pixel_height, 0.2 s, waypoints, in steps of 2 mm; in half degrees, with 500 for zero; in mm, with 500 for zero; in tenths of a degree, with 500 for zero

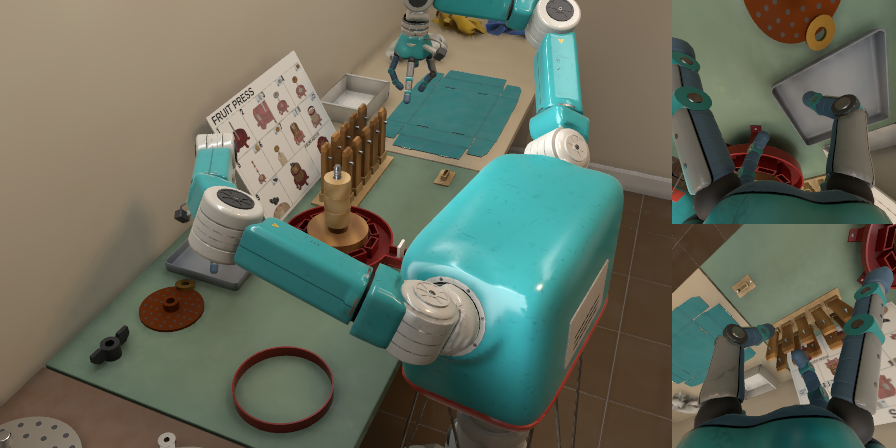R 173 691 1494, 0 100 0, -98 0 19, 32, tips 0 -23 123, 92 0 112, 0 23 123, -96 0 108. L -217 869 1133, 1 100 0, -99 1 13, 57, tips 0 35 123, 96 0 108, 0 -35 123, -96 0 108. Base. Camera 1760, 0 59 81, 100 0 0

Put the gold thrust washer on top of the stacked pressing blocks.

R410085535500500500501t500499500i504500496m500500501r500500500 L201255431500510500501t500500500i500500500m500500500r501500500 B500500500
